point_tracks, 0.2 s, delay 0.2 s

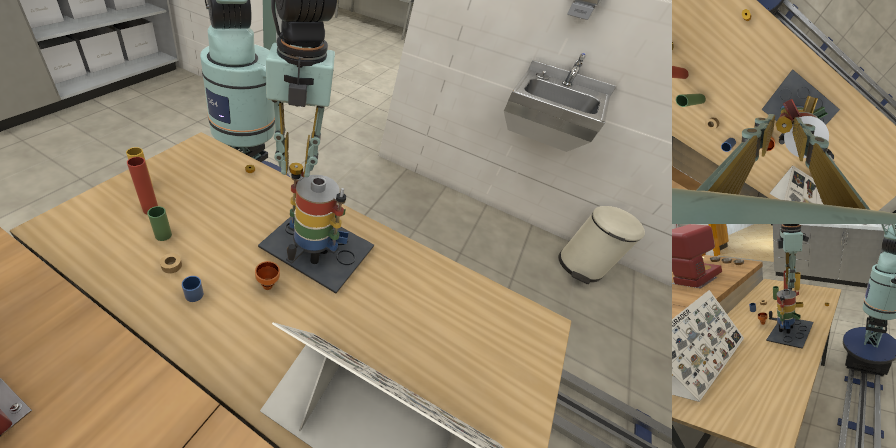R -89 -136 846, -12 71 70, 99 11 6, 38. Base. Camera 774, 11 -71 -70
0: (297.9, 113.6, 0.762)
1: (282.6, 160.7, 0.844)
2: (308.2, 163.7, 0.848)
base: (0.000, 0.000, 0.000)

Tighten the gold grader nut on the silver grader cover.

0: (297.9, 113.6, 0.762)
1: (287.0, 161.2, 0.845)
2: (303.7, 163.2, 0.847)
